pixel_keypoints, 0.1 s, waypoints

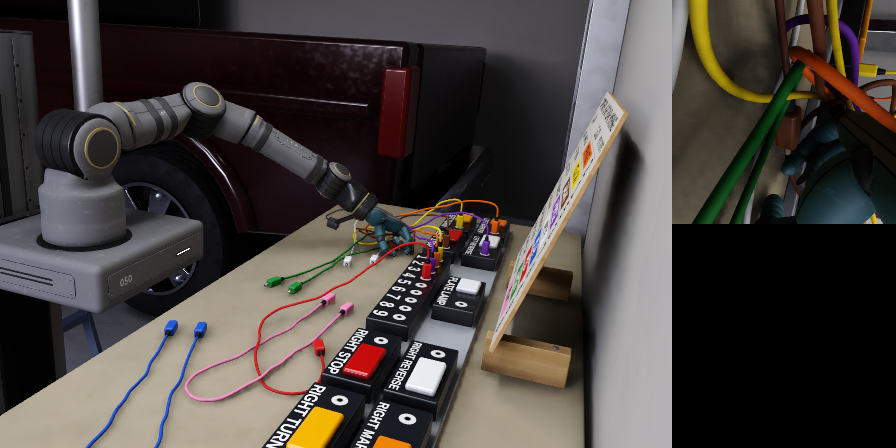R 140 68 1271, 31 88 -37, 87 -10 49, 11, tips 14 22 90, 14 56 92, 6 36 62. Base. Camera 432, 6 -95 -29

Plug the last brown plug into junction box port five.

R538468519549542518563538520t501500500i500500500m500501500 B500501500
